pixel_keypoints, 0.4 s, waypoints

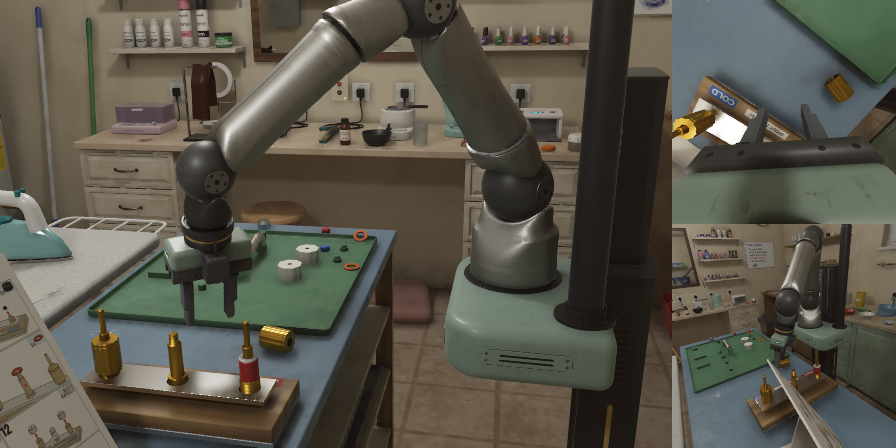R -182 126 1018, -7 87 49, 90 -16 41, 48. Base. Camera 538, -3 -95 -32

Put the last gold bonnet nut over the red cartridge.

R428530535397641524431617543 B500500500
